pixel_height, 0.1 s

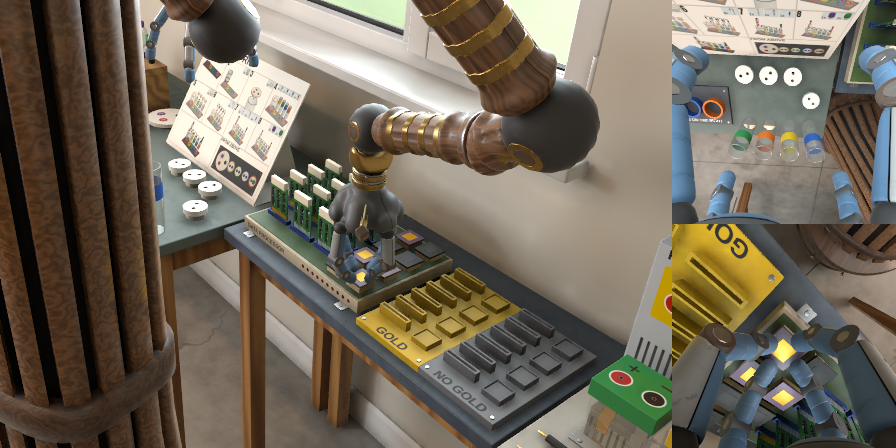R 85 757 1137, 0 100 0, -62 0 78, 26, tips 0 -23 176, 25 -1 178, 0 23 177, -24 0 178. L -259 494 1533, 0 100 3, 100 0 -7, 195, tips 0 110 179, 110 0 179, 0 -110 179, -110 0 179. Base. Camera 791, 2 50 86, 100 -5 0

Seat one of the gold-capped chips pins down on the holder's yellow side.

R361268036500500500485t500513492i475501485m500477486r525500485 L201055297 B500500500
